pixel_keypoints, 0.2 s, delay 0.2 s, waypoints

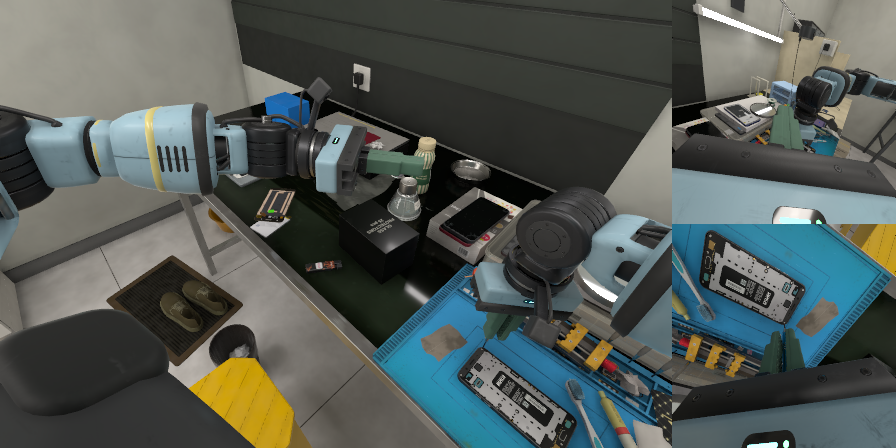R 240 158 474, -1 75 66, -99 -9 9, 7. L 104 -77 420, 97 15 -18, -23 64 -73, 0. Base. Camera 507, 0 -75 -66

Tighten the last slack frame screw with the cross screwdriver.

R691582504664653513653661493 L490397500576419496577406504 B500500500
